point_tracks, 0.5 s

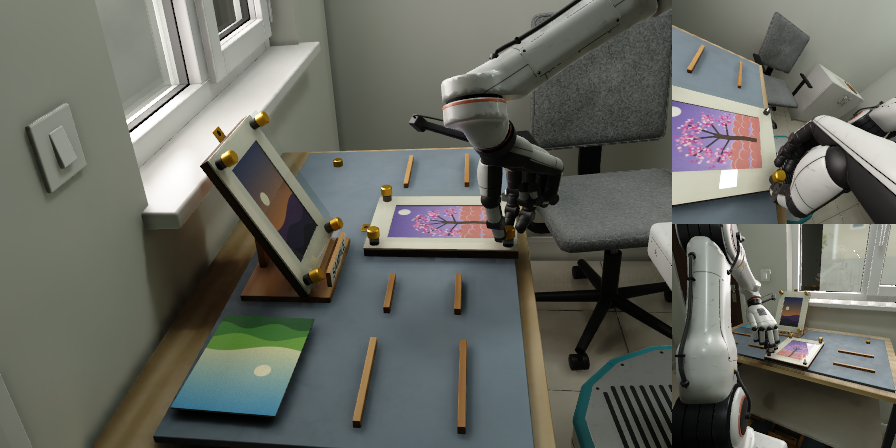R 294 2 1136, 9 89 45, 70 -38 61, 25, tips 21 43 176, 33 89 178, 9 89 177, -14 58 87, -31 56 82. Base. Camera 632, -10 -88 -47
0: (508.8, 158.7, 1.083)
1: (499.6, 229.2, 1.123)
2: (514.0, 219.2, 1.150)
3: (0.021, 0.043, 0.176)
4: (0.033, 0.089, 0.178)
5: (0.009, 0.089, 0.177)
6: (-0.014, 0.058, 0.087)
7: (-0.031, 0.056, 0.082)
base: (0.000, 0.000, 0.000)

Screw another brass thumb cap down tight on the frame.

0: (508.5, 157.9, 1.081)
1: (514.4, 228.9, 1.115)
2: (501.0, 217.9, 1.155)
3: (0.021, 0.042, 0.177)
5: (0.009, 0.090, 0.178)
6: (-0.014, 0.058, 0.093)
7: (-0.030, 0.056, 0.083)
